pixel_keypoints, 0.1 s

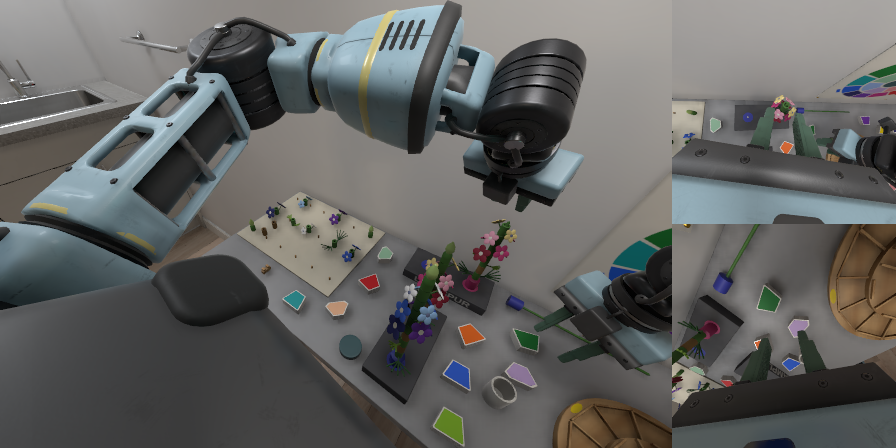R 358 189 414, -14 67 73, 31 73 -61, 38. L 272 -41 399, 48 34 81, 65 48 -58, 27. Base. Head 44 42. Camera 522, 0 -74 -67

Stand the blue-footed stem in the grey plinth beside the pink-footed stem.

R785617543701637534725690534 L664392511684469483655447493 B500500500
